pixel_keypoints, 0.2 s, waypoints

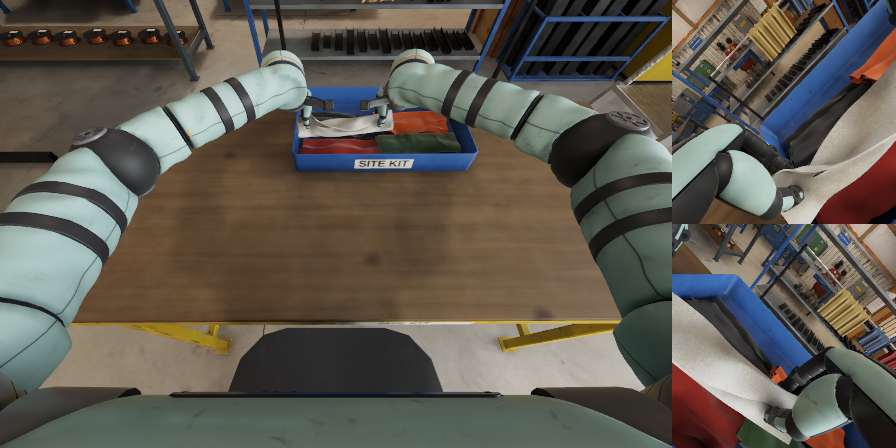R 111 -262 655, -3 45 89, -4 -89 45, 4, tips 13 33 104, 18 47 105, 3 51 105. L -72 -259 655, 4 45 89, -1 89 -45, 9, tips 12 -31 103, 17 -45 106, 4 -61 104. Base. Head 0 55. Camera 558, 0 -52 -86

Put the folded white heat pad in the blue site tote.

R549278552540343551540337544t501514494i499489495m500497499 L465279553472345552472337544t502488495i499512495m500500500 B500500500
